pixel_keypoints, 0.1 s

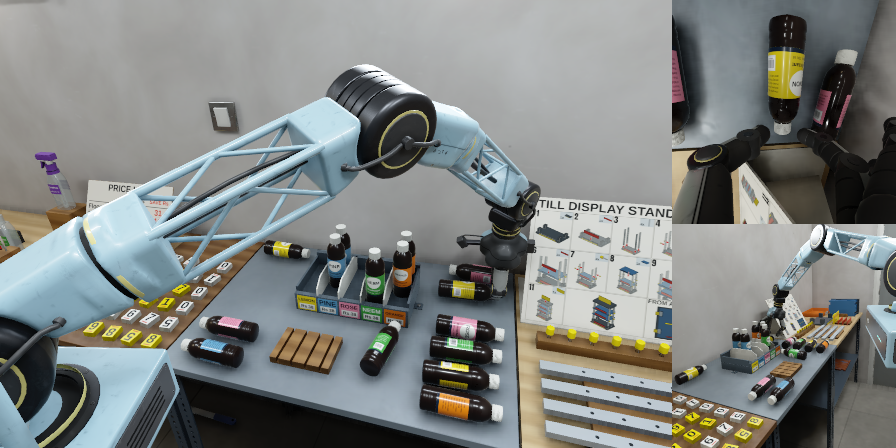R 398 147 1072, 12 75 65, 25 -66 71, 36, tips 0 -31 176, 30 124 157, 0 28 178, -30 124 157. Base. Camera 717, -6 -88 -47

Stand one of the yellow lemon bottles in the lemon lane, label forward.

R663547513657607516657585510t500503500i500498501m500496499r500499501 B500500500
